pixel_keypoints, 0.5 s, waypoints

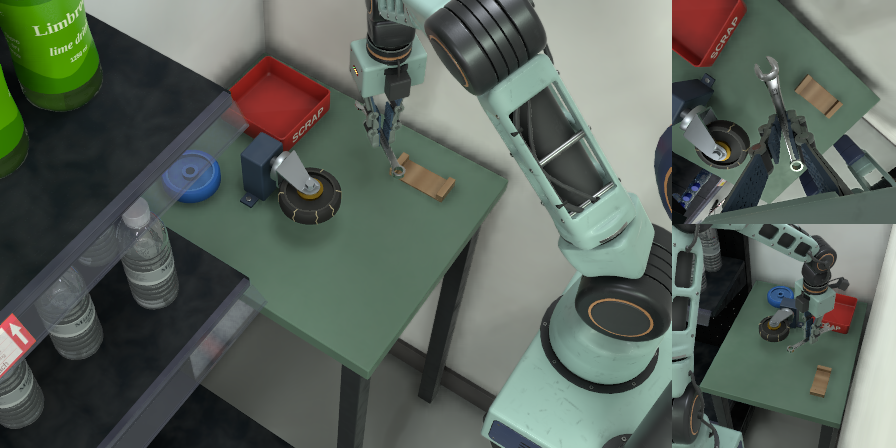R 70 -143 1488, -2 56 83, 94 -26 20, 11. Camera 1287, 2 -56 -83

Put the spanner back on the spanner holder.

R592279506582364504589352506
